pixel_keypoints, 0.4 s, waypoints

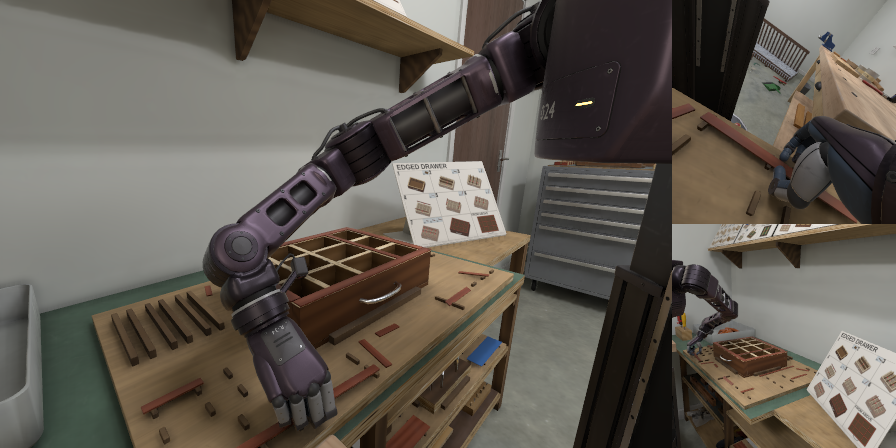R -26 217 354, 13 93 34, 62 19 -76, 3, tips 14 25 91, 16 45 92, 5 37 62, -8 34 55, -18 33 49. Base. Camera 322, 0 -97 -25

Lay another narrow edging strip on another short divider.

R458644494472763491482779501t500505498i501494496m500500496r500500497l501500497 B500500500
